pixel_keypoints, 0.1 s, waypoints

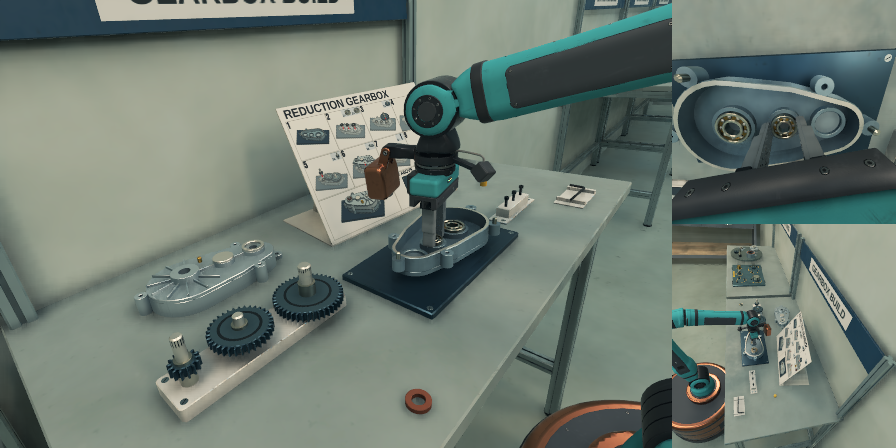R 175 19 702, 8 90 42, -54 40 -74, 34. Camera 382, -8 -90 -42

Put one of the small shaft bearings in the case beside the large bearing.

R598421501600508496591524506
